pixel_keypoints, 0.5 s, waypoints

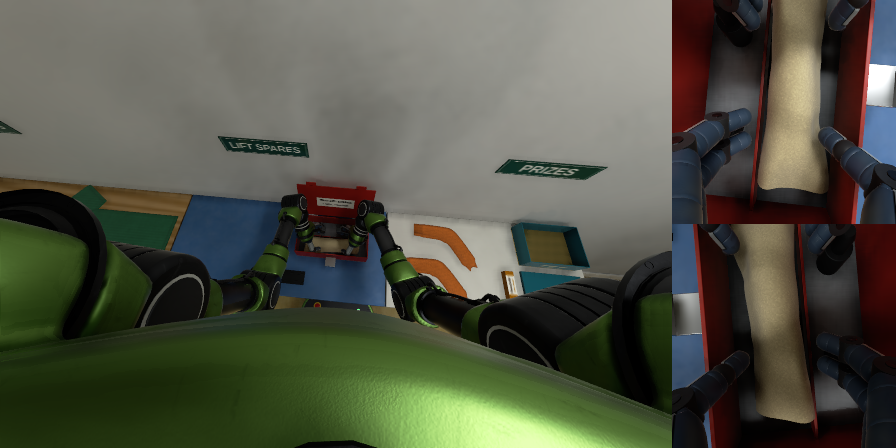R 36 78 986, -37 27 89, 10 -94 32, 60, tips 0 -40 145, 12 37 147, -12 37 146. L -74 68 990, 38 33 86, -9 94 -32, 59, tips 0 40 145, 12 -37 147, -12 -37 147. Base. Camera 1014, 0 -39 -92

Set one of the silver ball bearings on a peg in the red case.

R533519447521534469523511454t500501500i500501500m500501500 L464507465479525479477504472t500498500i500500500m500499500 B500499500
